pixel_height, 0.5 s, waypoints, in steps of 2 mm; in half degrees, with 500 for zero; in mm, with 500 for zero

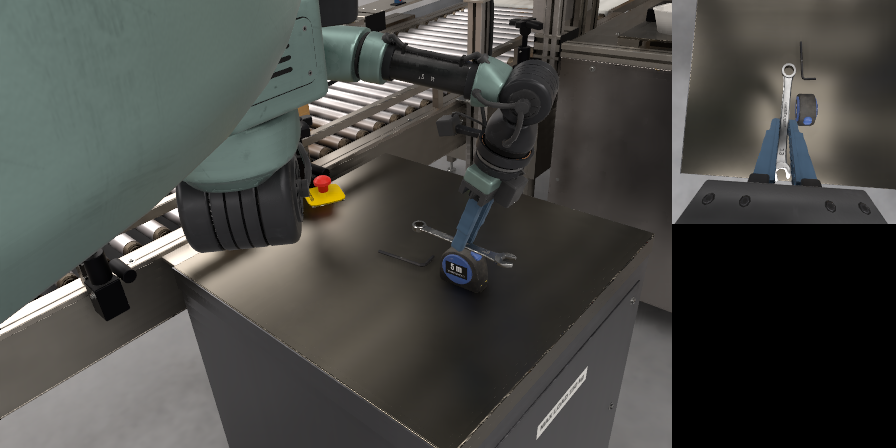R 138 460 696, -25 94 23, 71 1 70, 13. Camera 1420, -5 51 86, 99 10 0

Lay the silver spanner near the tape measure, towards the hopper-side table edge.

R499211469501500499487
